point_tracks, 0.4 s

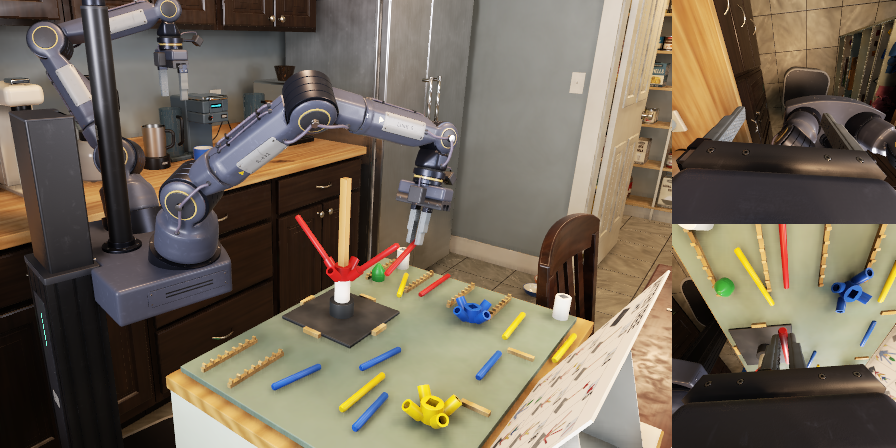R 173 32 1180, -19 97 11, 78 22 -58, 10. L -460 -369 1534, -2 94 33, 66 26 -70, 110. Base. Camera 580, 2 -94 -33
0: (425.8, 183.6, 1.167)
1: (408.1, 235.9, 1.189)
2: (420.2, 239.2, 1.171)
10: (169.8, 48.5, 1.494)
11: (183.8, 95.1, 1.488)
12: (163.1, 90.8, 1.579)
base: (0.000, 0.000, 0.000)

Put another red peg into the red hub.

0: (425.5, 183.2, 1.167)
1: (409.8, 236.1, 1.186)
2: (417.8, 238.3, 1.174)
10: (169.5, 48.6, 1.495)
11: (183.5, 95.2, 1.489)
12: (162.8, 90.8, 1.580)
base: (0.026, 0.030, 0.002)
